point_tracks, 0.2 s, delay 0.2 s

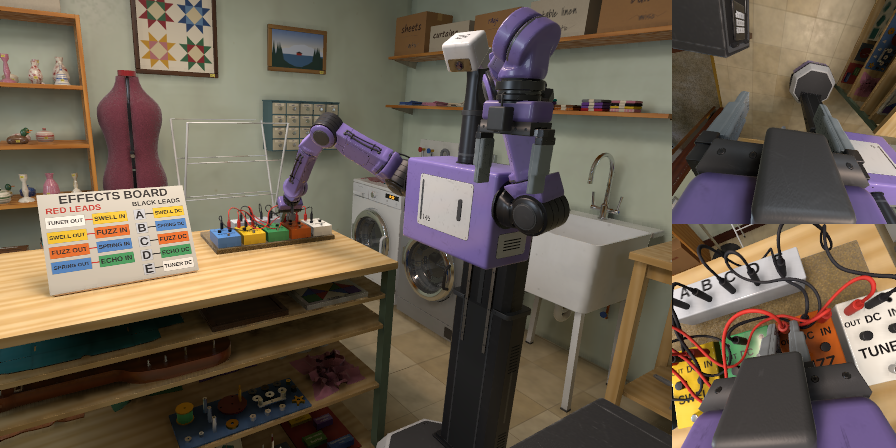R -213 -27 1857, -28 54 79, 93 -7 37, 18. L 275 -70 715, -3 96 26, -50 -24 83, 94. Base. Camera 1413, 3 -96 -26
0: (289.9, 199.7, 1.762)
1: (279.8, 216.8, 1.850)
2: (288.5, 216.2, 1.864)
10: (516.6, 102.0, 0.683)
11: (478.8, 174.0, 0.762)
12: (537.4, 185.4, 0.667)
base: (0.000, 0.000, 0.000)

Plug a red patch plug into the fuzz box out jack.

0: (289.8, 201.7, 1.764)
1: (279.8, 218.7, 1.852)
2: (288.5, 218.1, 1.866)
10: (516.7, 102.1, 0.683)
11: (478.9, 174.1, 0.762)
12: (537.6, 185.5, 0.667)
